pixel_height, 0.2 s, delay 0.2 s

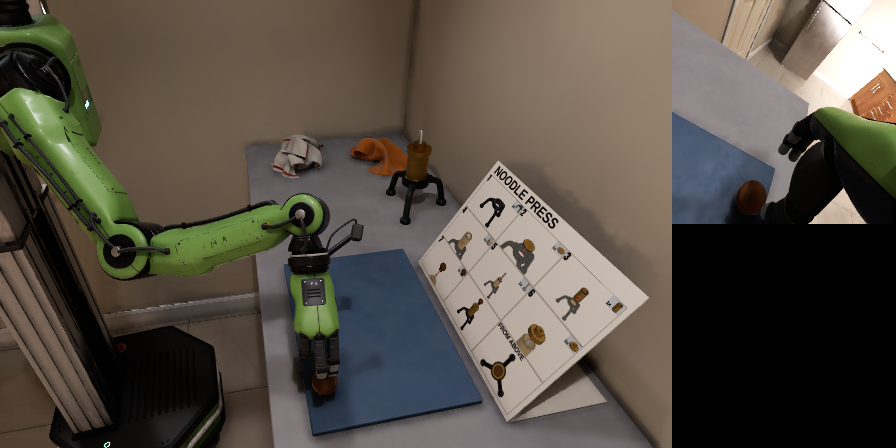R -17 580 460, -1 100 0, 13 0 -99, 60, tips 15 10 124, 23 85 126, 6 85 125, -10 41 66. Base. Camera 701, 0 58 81, 100 0 0

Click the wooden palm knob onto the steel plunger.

R323355110500498500499t500500500i500501500m500500500r500500500 B500500500
